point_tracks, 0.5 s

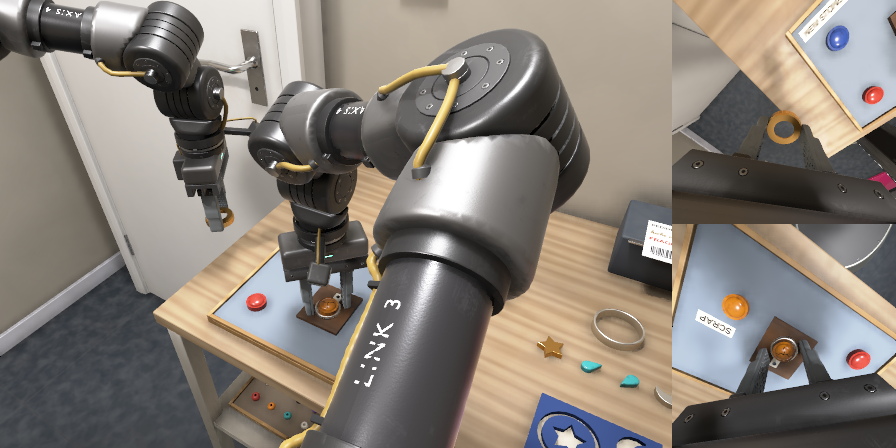R -12 111 694, 5 79 61, -97 17 -15, 42. L -191 -16 790, 4 79 62, 5 61 -79, 44. Camera 546, -4 -79 -61
0: (321.3, 235.4, 0.621)
1: (347.8, 296.2, 0.698)
2: (305.1, 304.6, 0.689)
10: (202.4, 148.0, 0.716)
11: (214.8, 225.2, 0.764)
12: (220.4, 201.6, 0.815)

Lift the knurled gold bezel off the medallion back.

0: (321.4, 235.2, 0.620)
1: (345.8, 296.3, 0.698)
2: (307.2, 303.8, 0.690)
10: (202.4, 148.0, 0.716)
11: (215.3, 223.2, 0.768)
12: (220.0, 203.3, 0.811)
